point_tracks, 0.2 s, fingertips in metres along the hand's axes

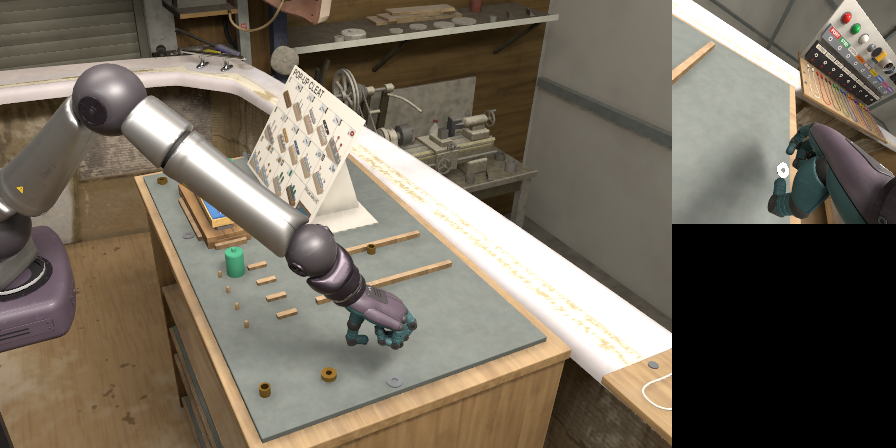R 72 201 1062, -1 85 52, 99 -5 10, 22, tips 17 21 106, 17 73 107, 6 44 74, -10 40 66, -21 39 60. Base. Camera 792, 0 -85 -52
0: (381.8, 286.1, 1.000)
1: (365.9, 344.8, 1.060)
2: (391.0, 343.1, 1.065)
3 thumb: (0.017, 0.021, 0.106)
4 index: (0.017, 0.073, 0.107)
5 middle: (0.006, 0.044, 0.074)
6 ring: (-0.010, 0.040, 0.066)
7 little: (-0.021, 0.039, 0.060)
base: (0.000, 0.000, 0.000)

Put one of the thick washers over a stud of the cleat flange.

0: (397.7, 310.0, 0.981)
1: (380.9, 368.3, 1.042)
2: (406.7, 366.7, 1.045)
3 thumb: (0.017, 0.020, 0.106)
4 index: (0.016, 0.073, 0.107)
